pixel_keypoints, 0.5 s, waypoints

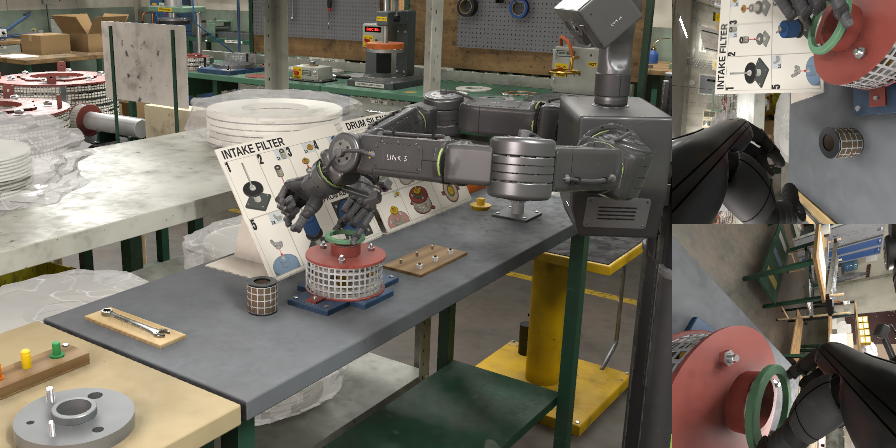R 20 19 1687, -55 84 1, 38 26 -89, 54, tips 12 -7 104, 13 81 106, 6 38 53, -8 36 47, -18 36 43. L -85 10 1514, -55 83 5, 32 27 -91, 11, tips 15 -23 90, 15 -56 92, 6 -37 62, -8 -34 56, -18 -33 50. Base. Camera 614, 1 -96 -28

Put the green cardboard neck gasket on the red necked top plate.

R542445502504516498516528506t500511503i499490502m500500500r500500500l500500500 L488422500453511498449502501t500500500i499499500m500500500r500500499l500500500 B500500500
